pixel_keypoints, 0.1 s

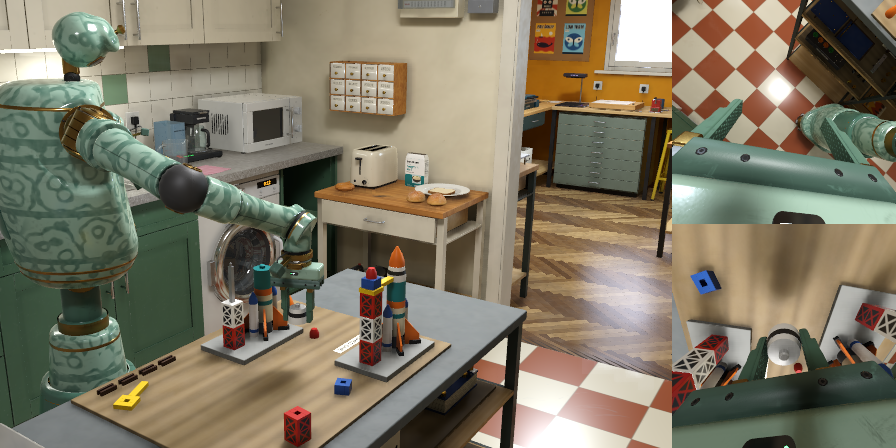R -85 204 1595, 0 97 26, -97 -6 22, 42. L -609 -136 2278, 50 84 20, -8 27 -96, 110. Base. Camera 759, 0 -96 -27

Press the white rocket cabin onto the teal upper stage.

R452527514465603515442601513 L289386500 B500500500
